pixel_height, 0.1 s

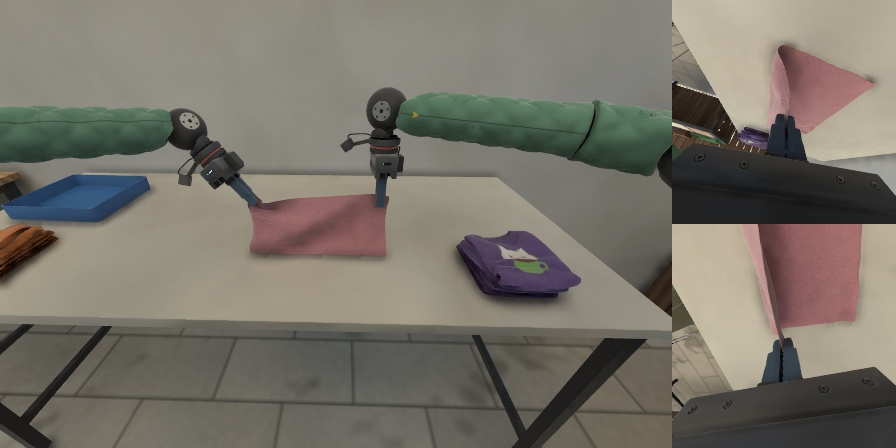R 108 307 594, 0 99 -11, 1 11 99, 2. L -205 304 597, 61 79 -9, 1 10 99, 2. Base. Camera 442, 0 53 85, 100 0 0

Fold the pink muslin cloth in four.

R379199128494500500498 L255198129494500500498 B500500500
